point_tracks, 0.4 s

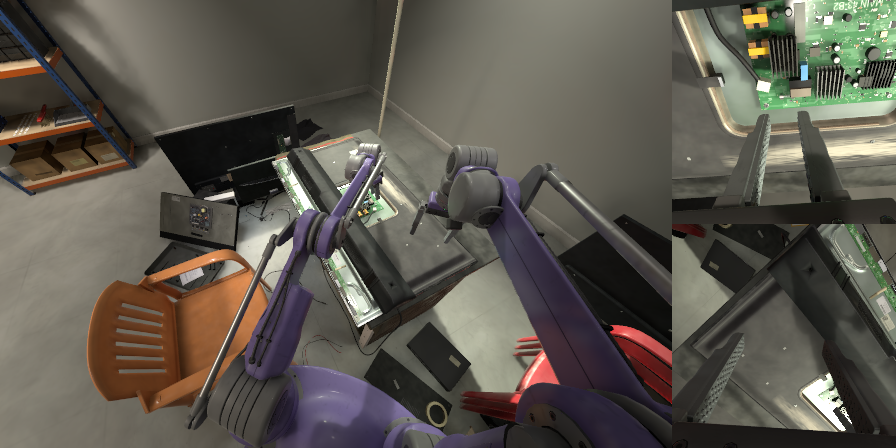R 258 29 638, 0 60 80, -95 -25 19, 80. L 171 -129 1010, 23 49 84, -46 -71 53, 27. Camera 846, 0 -60 -80
0: (445.4, 204.4, 0.542)
1: (447.8, 238.2, 0.629)
2: (410.5, 228.7, 0.648)
10: (371.6, 175.2, 0.909)
11: (371.3, 189.9, 1.023)
12: (377.2, 196.9, 0.998)

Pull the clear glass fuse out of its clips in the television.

0: (445.4, 204.4, 0.542)
1: (447.8, 238.2, 0.628)
2: (410.5, 228.7, 0.647)
10: (372.4, 179.6, 0.938)
11: (372.1, 193.5, 1.052)
12: (377.9, 200.4, 1.026)
